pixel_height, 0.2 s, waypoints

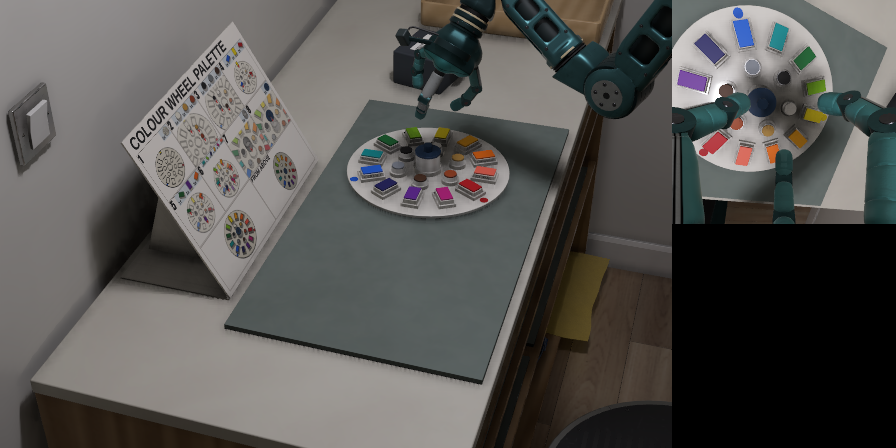R 143 964 1704, -28 93 24, 48 -8 87, 69, tips 0 -43 152, 37 21 152, -37 22 152. Base. Camera 1121, -1 58 81, 100 3 0

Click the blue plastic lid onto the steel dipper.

R433085180512491509501t500501500i499500500m501500500 B500500500
